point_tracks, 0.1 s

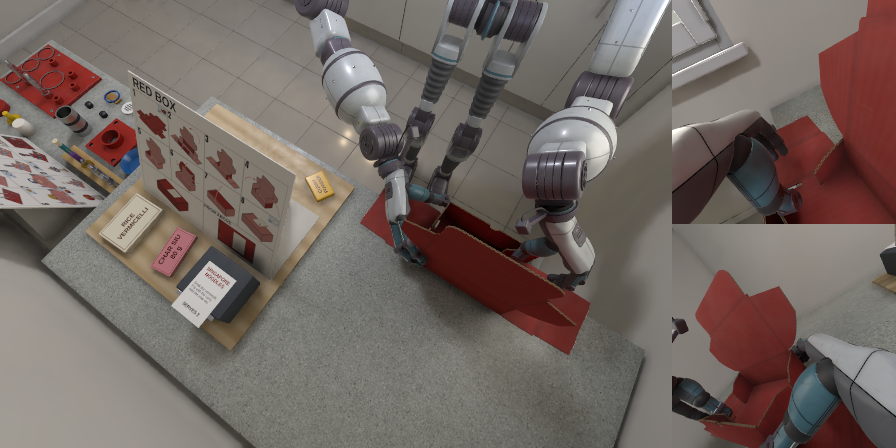R 233 17 774, 80 59 11, -52 78 -35, 119, tips 23 -17 149, 31 141 144, 8 141 149. L 435 105 727, -8 50 86, -81 -53 23, 61, tips 23 -14 153, 30 -95 154, 6 -96 155. Base. Camera 1620, -2 -37 -93
0: (395.1, 199.5, 0.760)
1: (447.9, 207.3, 0.798)
2: (422.8, 254.8, 0.750)
3: (0.023, -0.017, 0.149)
4: (0.031, 0.141, 0.144)
5: (0.008, 0.141, 0.149)
10: (574.0, 247.2, 0.623)
11: (517.8, 260.8, 0.736)
12: (553.2, 281.9, 0.718)
13: (0.023, -0.014, 0.153)
14: (0.030, -0.095, 0.154)
15: (0.006, -0.096, 0.155)
base: (0.000, 0.000, 0.000)

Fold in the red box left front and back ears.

0: (395.8, 200.6, 0.763)
1: (448.5, 208.3, 0.800)
2: (423.3, 255.8, 0.753)
3: (0.021, 0.015, 0.153)
4: (0.030, 0.125, 0.149)
5: (0.006, 0.125, 0.152)
10: (587.2, 255.9, 0.620)
11: (527.3, 274.7, 0.723)
12: (561.8, 296.3, 0.704)
13: (0.021, -0.018, 0.153)
15: (0.006, -0.096, 0.154)
